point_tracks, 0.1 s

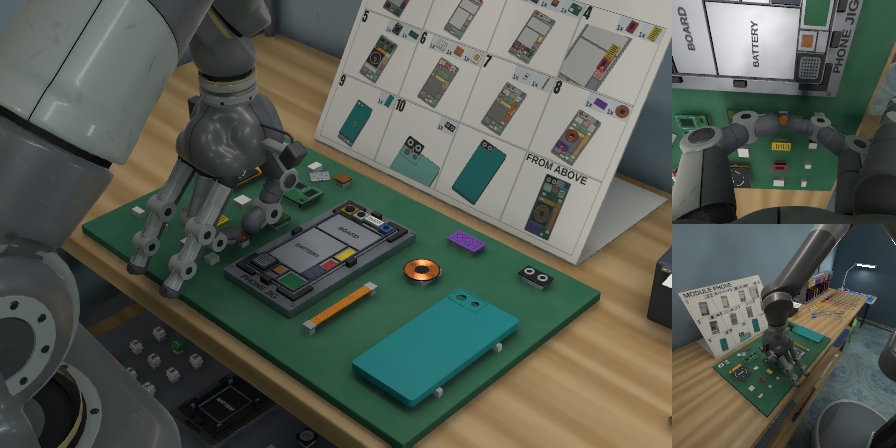R -107 13 1190, 2 83 55, -71 40 -58, 7, tips 0 -17 158, 30 121 160, 0 13 160, -30 119 161. Base. Camera 692, -2 -83 -55
0: (232.2, 140.9, 1.123)
1: (249.3, 229.5, 1.198)
2: (231.2, 239.3, 1.182)
3: (0.000, -0.017, 0.158)
4: (0.030, 0.121, 0.160)
5: (0.000, 0.013, 0.160)
6: (-0.030, 0.119, 0.161)
base: (0.000, 0.000, 0.000)

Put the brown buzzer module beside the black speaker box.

0: (233.1, 133.0, 1.116)
1: (249.6, 222.9, 1.189)
2: (232.7, 232.0, 1.175)
3: (0.000, -0.016, 0.157)
4: (0.030, 0.121, 0.161)
5: (0.000, 0.012, 0.159)
6: (-0.030, 0.118, 0.162)
